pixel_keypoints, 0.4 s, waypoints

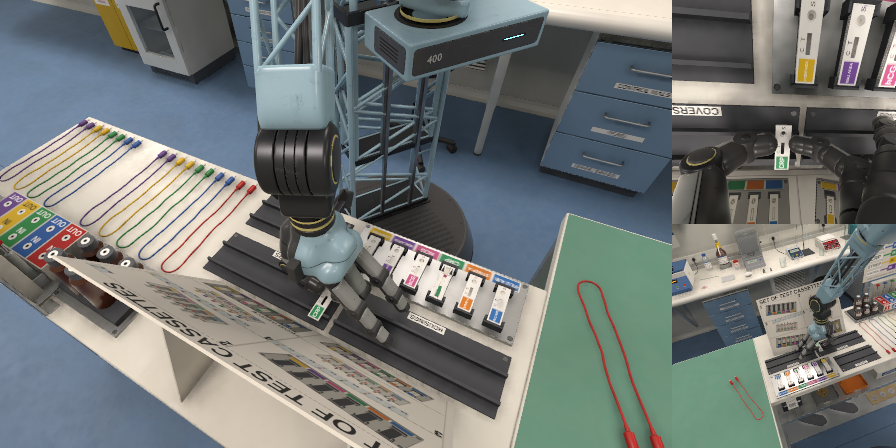R -12 115 626, 10 68 73, 86 30 -41, 13, tips 0 -20 158, 30 116 164, 0 16 160, -30 114 166. Camera 565, -5 -65 -75

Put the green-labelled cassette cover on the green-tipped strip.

R486522477488589479503598482t500501500i500501499m500497499r500505495
